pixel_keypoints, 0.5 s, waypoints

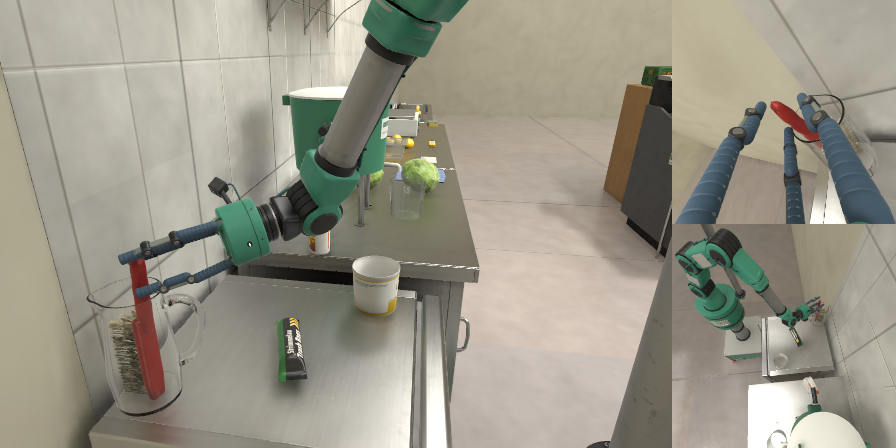R -304 69 675, -90 33 -29, -40 -37 84, 56. Camera 522, -1 -93 -37

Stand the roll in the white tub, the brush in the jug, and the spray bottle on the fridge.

R409513495334565504335539512
